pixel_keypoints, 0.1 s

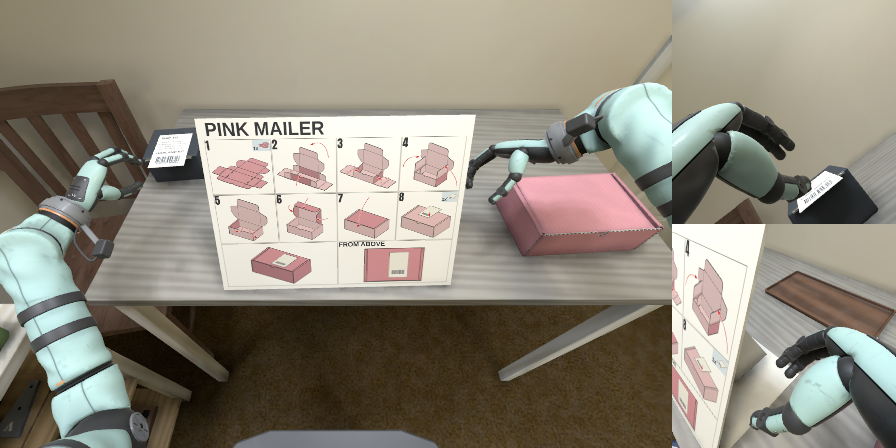R 248 -61 534, -53 79 30, -39 -55 74, 48, tips 13 8 105, 19 69 106, 4 68 105. L -371 -93 574, 29 -25 93, -6 96 28, 29, tips 12 -19 105, 18 -60 106, 3 -60 105. Base. Head 0 43. Camera 1334, 0 -61 -79

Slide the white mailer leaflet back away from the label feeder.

R686339488671461499622422521t500483500i499517500m500520500 L255436587316427564310401567t501493499i500506499m500503500 B500500500
